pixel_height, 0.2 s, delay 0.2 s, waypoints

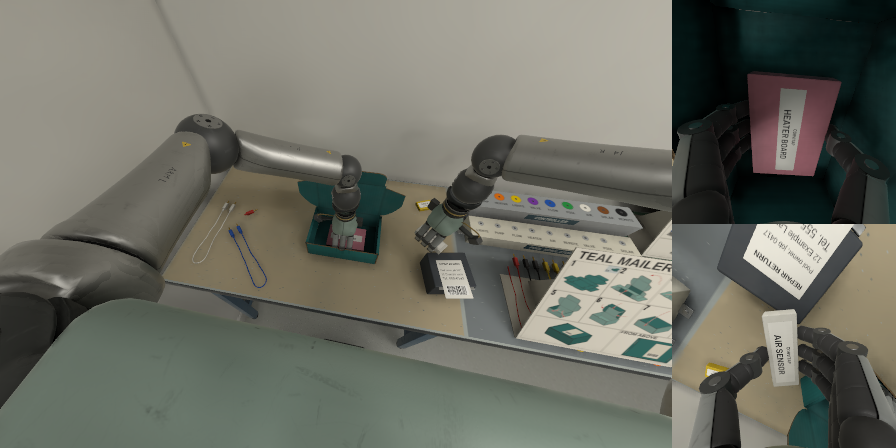R 287 585 342, -1 100 4, -78 1 -63, 29, tips 0 -25 145, 23 22 147, 0 22 147, -23 22 147. L 30 680 396, 2 100 3, 18 -3 98, 79, tips 0 54 145, 23 -43 147, 0 -43 147, -23 -43 147. Base. Head 11 56. Camera 704, 0 83 56, 100 0 0

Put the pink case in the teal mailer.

R430236120500499500485t500508497i500495499m500495499r500495499 L343237024500500500485t500489500i500506500m500508500r500506500 B500500500
